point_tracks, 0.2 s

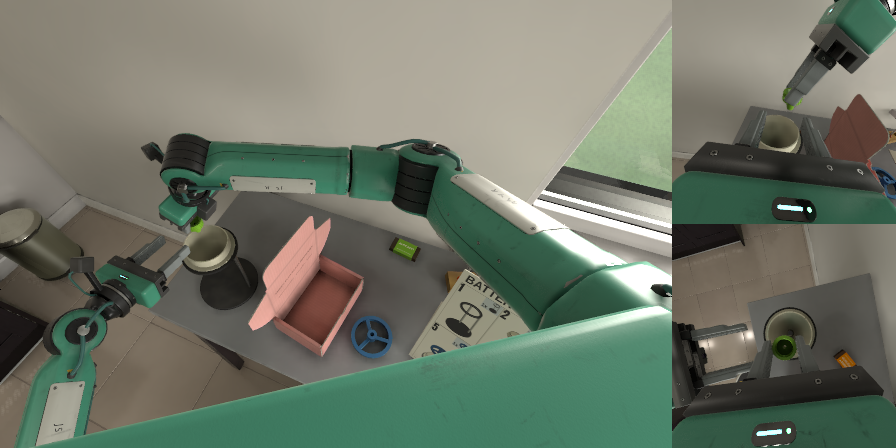R -304 -9 673, -36 41 84, 42 -73 54, 34. L -339 48 655, 36 -60 71, 93 31 -21, 52. Base. Head -12 54. Camera 868, 0 -59 -81
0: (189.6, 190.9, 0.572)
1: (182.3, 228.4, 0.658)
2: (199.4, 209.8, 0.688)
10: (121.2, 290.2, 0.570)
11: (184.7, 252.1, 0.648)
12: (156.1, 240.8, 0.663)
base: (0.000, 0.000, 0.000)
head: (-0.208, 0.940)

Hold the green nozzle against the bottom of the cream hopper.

0: (187.1, 194.0, 0.578)
1: (185.2, 225.0, 0.673)
2: (191.3, 218.0, 0.683)
10: (121.5, 290.0, 0.569)
11: (185.0, 252.0, 0.648)
12: (156.4, 240.7, 0.663)
